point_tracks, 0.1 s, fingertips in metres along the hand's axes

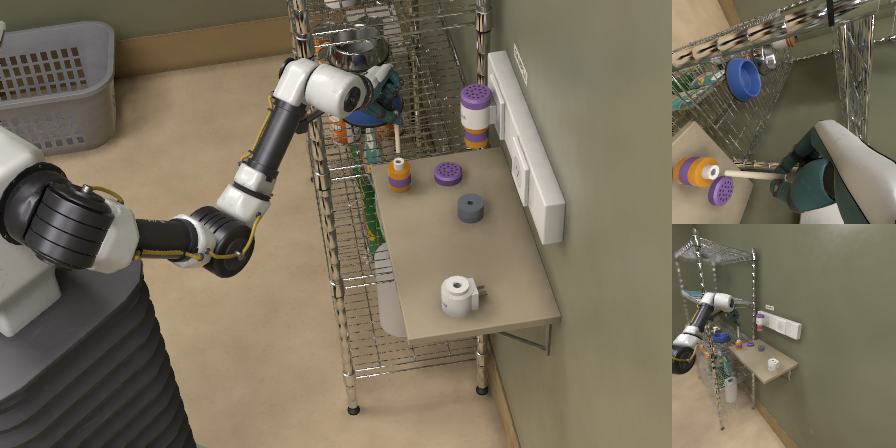R 106 -197 2004, 66 45 60, -9 -75 66, 0, tips 15 35 125, 16 53 126, 6 44 68, -10 41 60, -22 41 55. Base. Camera 1457, -9 -70 -70
0: (350.6, 77.5, 1.932)
1: (395.0, 116.8, 1.997)
2: (393.6, 109.2, 2.010)
3 thumb: (0.015, 0.035, 0.125)
4 index: (0.016, 0.053, 0.126)
5 middle: (0.006, 0.044, 0.068)
6 ring: (-0.010, 0.041, 0.060)
7 little: (-0.022, 0.041, 0.055)
base: (0.000, 0.000, 0.000)

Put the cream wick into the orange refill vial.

0: (351.1, 79.3, 1.934)
1: (395.4, 118.5, 2.000)
2: (394.0, 110.8, 2.013)
3 thumb: (0.016, 0.041, 0.123)
4 index: (0.018, 0.048, 0.124)
6 ring: (-0.010, 0.041, 0.059)
7 little: (-0.021, 0.041, 0.055)
